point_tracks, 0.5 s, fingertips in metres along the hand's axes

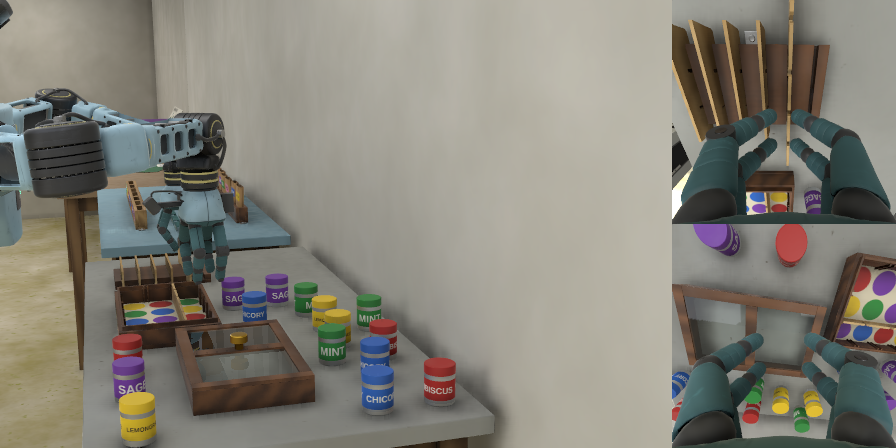R -215 74 1415, 1 98 19, -41 -17 90, 41, tips 19 -29 131, 19 29 131, -19 29 131, -19 -29 131. L -348 43 1959, 2 98 18, 96 -7 26, 14, tips 19 15 131, 19 -15 131, -19 -15 131, -19 15 131. Base. Camera 502, -1 -98 -19
0: (199.5, 195.8, 1.391)
1: (208.0, 273.0, 1.387)
2: (197.8, 264.7, 1.442)
3 thumb: (0.019, -0.029, 0.131)
4 index: (0.019, 0.029, 0.131)
5 middle: (-0.019, 0.029, 0.131)
6 ring: (-0.019, -0.029, 0.131)
10: (177.7, 189.1, 1.937)
11: (187.9, 241.4, 1.963)
12: (172.7, 242.5, 1.954)
13 thumb: (0.019, 0.015, 0.131)
14 index: (0.019, -0.015, 0.131)
15 middle: (-0.019, -0.015, 0.131)
16 ring: (-0.019, 0.015, 0.131)
base: (0.000, 0.000, 0.000)

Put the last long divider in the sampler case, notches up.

0: (199.6, 195.9, 1.391)
1: (208.1, 273.1, 1.387)
2: (197.9, 264.8, 1.442)
10: (179.2, 204.0, 2.000)
11: (189.3, 254.3, 2.028)
12: (174.5, 255.5, 2.019)
13 thumb: (0.019, 0.015, 0.130)
